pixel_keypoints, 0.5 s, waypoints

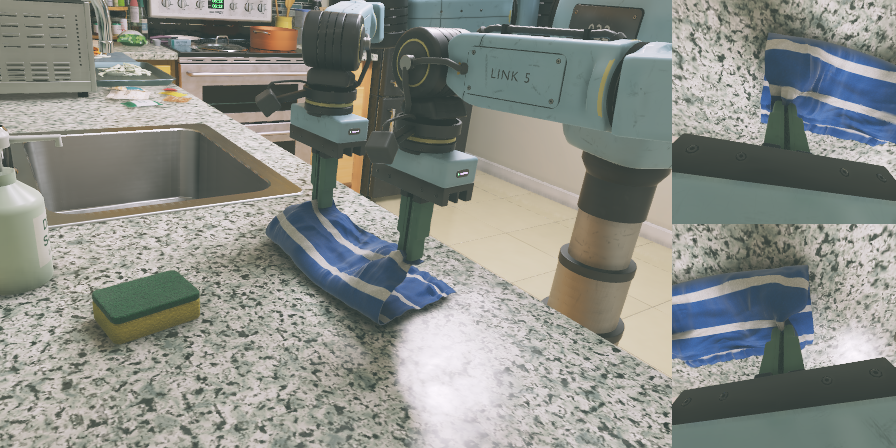R -19 -37 775, -8 92 39, -60 -36 72, 3. L 87 27 648, -8 92 38, -60 -35 72, 3. Camera 1255, 8 -92 -39

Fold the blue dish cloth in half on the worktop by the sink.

R496338510495469507484459511 L590391512569532514585545509
